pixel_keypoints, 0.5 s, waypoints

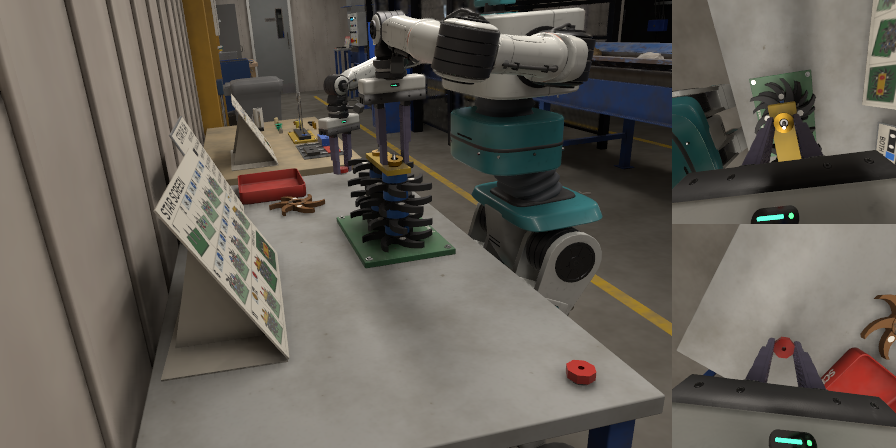R 20 -175 1674, 7 93 35, -77 27 -57, 34. L 124 -142 1123, 8 94 34, -98 14 -16, 35. Base. Camera 1272, -8 -93 -35

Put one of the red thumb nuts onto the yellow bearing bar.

R503359499511412497500416501 L554319503552405506561403500 B500500500
